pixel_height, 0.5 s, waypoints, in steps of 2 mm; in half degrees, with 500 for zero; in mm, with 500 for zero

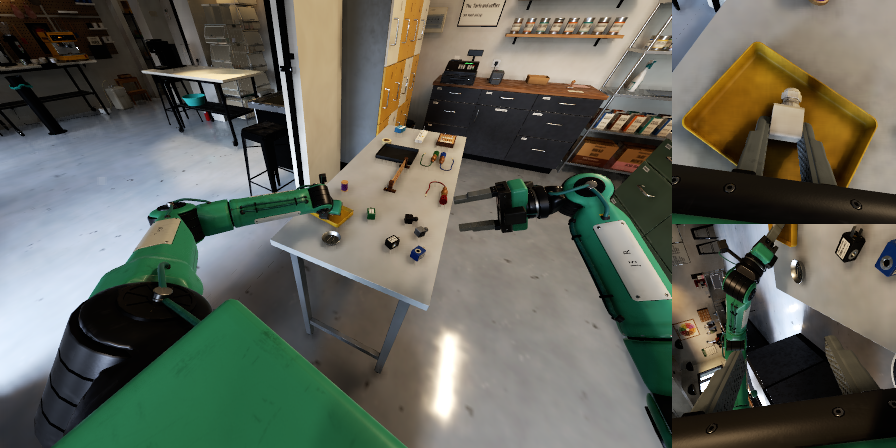R 307 345 424, -86 44 27, 42 90 -14, 75. L -24 557 702, 14 75 64, 98 0 -21, 26. Camera 1430, 0 66 75, 100 0 0

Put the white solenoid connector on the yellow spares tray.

R461213542500500500500 L329211435500500500474
